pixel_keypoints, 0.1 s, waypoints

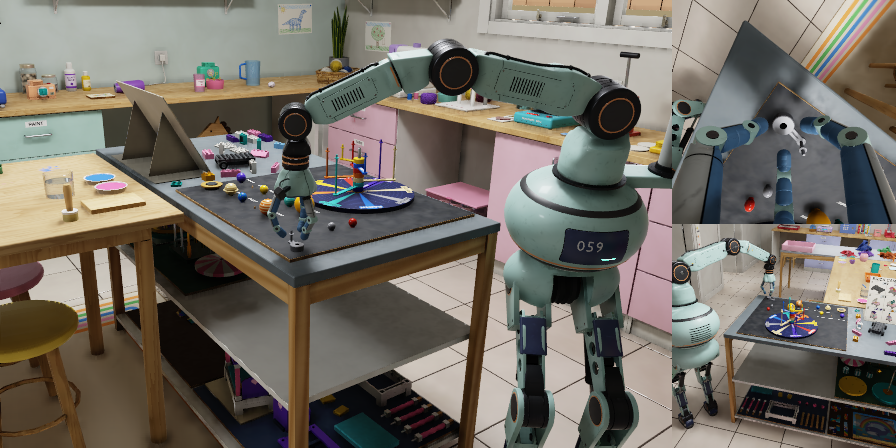R -91 16 1478, -2 94 34, -66 -27 70, 42, tips 0 -29 146, 25 15 147, -25 15 146. Base. Camera 1331, 2 -94 -34

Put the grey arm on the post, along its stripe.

R459438501469519500450507503t500501500i500501499m500500500 B500500500
